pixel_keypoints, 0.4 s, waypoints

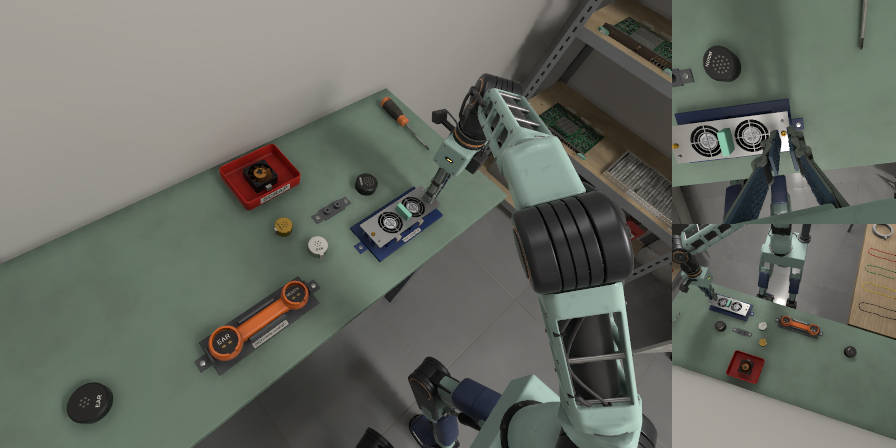R 227 -73 878, -16 52 84, 67 -57 48, 14. Base. Camera 722, 15 -52 -84

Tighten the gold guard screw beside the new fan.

R617401501595456504596447498
